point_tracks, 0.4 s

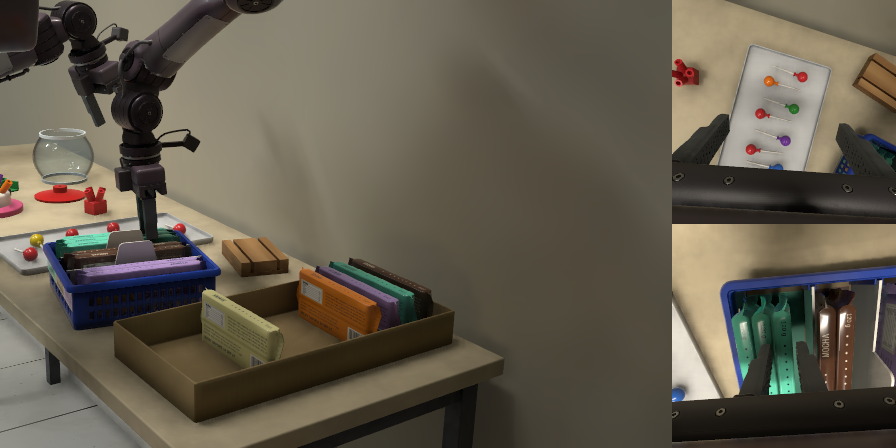R -324 9 1569, 3 95 32, 45 27 -85, 24. L -422 -196 1748, 26 83 49, 74 16 -65, 110. Base. Camera 564, 4 -96 -28
0: (141.1, 160.8, 1.531)
1: (144.2, 224.7, 1.588)
2: (151.2, 231.8, 1.550)
10: (91.5, 63.8, 1.689)
11: (136.0, 123.9, 1.706)
12: (96.2, 118.3, 1.790)
base: (0.000, 0.000, 0.000)

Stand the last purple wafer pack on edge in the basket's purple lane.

0: (154.4, 142.4, 1.515)
1: (153.7, 208.0, 1.569)
2: (159.2, 214.9, 1.530)
10: (91.3, 63.8, 1.689)
11: (135.8, 123.9, 1.706)
12: (96.1, 118.2, 1.790)
